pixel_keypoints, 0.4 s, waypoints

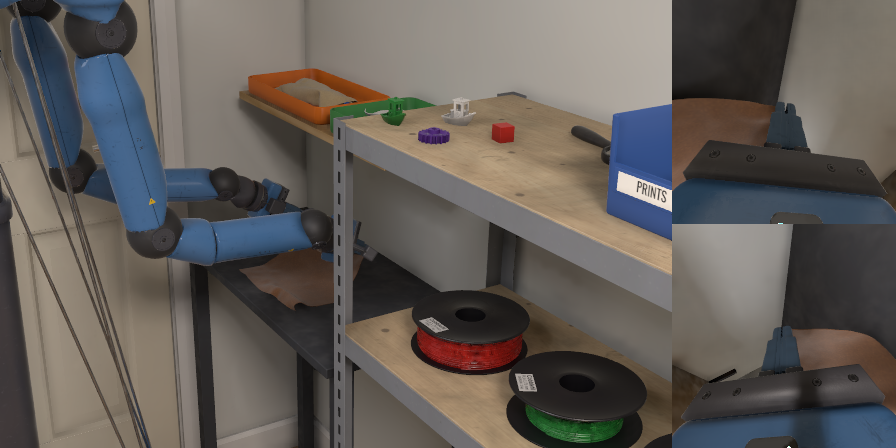R 52 52 2038, 43 19 88, -25 96 -9, 0. L -82 -19 2237, 75 31 59, 43 -90 -7, 2. Base. Camera 899, 0 -93 -36

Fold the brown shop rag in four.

R499520500525530500522540500 L424463500465483500463492500 B500500500
